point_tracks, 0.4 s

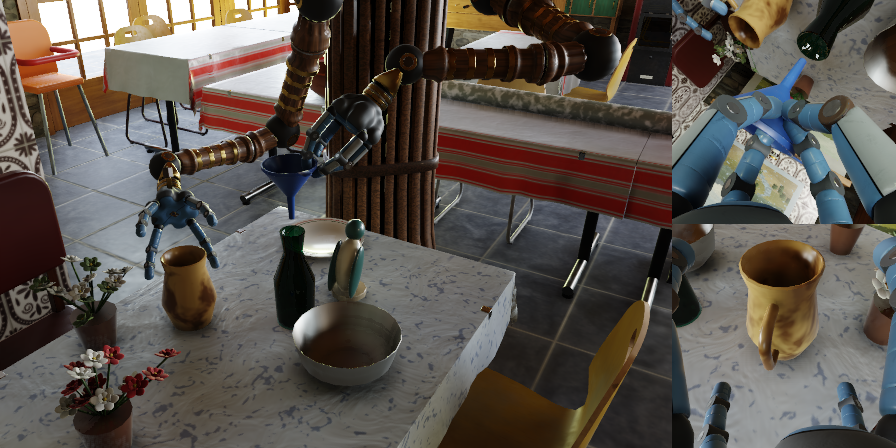R -367 55 1383, 30 73 -61, -75 58 32, 195, tips 0 -110 179, 110 0 179, 0 110 179, -110 0 179. L -43 -117 1229, -66 75 5, 63 51 58, 8, tips 0 9 178, 13 -2 179, -1 -19 180, -13 -1 179. Camera 816, 0 -89 -45
0: (172.1, 209.9, 1.456)
1: (210.1, 220.0, 1.348)
2: (149.0, 271.7, 1.417)
3: (0.000, -0.110, 0.179)
4: (0.110, 0.000, 0.179)
5: (0.000, 0.110, 0.179)
6: (-0.110, 0.000, 0.179)
10: (352.4, 123.4, 1.222)
11: (318.7, 170.8, 1.237)
12: (310.0, 163.2, 1.221)
13: (0.000, 0.009, 0.178)
14: (0.013, -0.002, 0.179)
15: (-0.001, -0.019, 0.180)
16: (-0.013, -0.001, 0.179)

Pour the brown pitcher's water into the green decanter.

0: (172.6, 212.5, 1.452)
1: (209.1, 224.4, 1.346)
2: (151.3, 273.0, 1.410)
3: (0.000, -0.099, 0.179)
4: (0.099, 0.000, 0.179)
5: (0.000, 0.099, 0.179)
6: (-0.100, 0.000, 0.179)
10: (352.4, 123.4, 1.222)
11: (317.5, 169.6, 1.234)
12: (311.3, 164.2, 1.223)
13: (0.000, 0.008, 0.177)
14: (0.009, -0.005, 0.177)
15: (0.000, -0.010, 0.177)
16: (-0.009, -0.004, 0.177)
